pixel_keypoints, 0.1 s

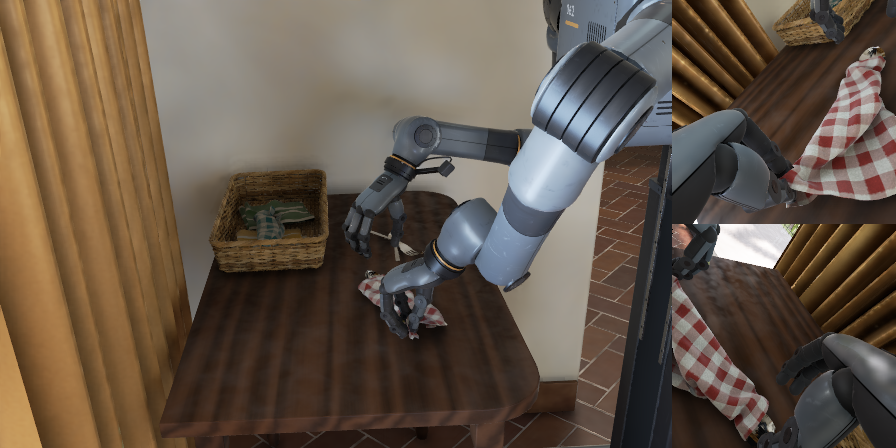R 83 40 1296, 4 91 40, -85 24 -46, 52, tips 17 12 123, 27 81 125, 6 81 125, -16 82 121. L 118 158 1103, 5 89 45, 92 13 -36, 0, tips 13 -39 124, 23 -47 123, 6 -51 126, -13 -48 121. Base. Camera 648, -4 -92 -40

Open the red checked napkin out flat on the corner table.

R541442500t500501500i500500500m500500500r500500500 L572549496578646496566643497t508465482i498517491m500513493r500500500 B500500500
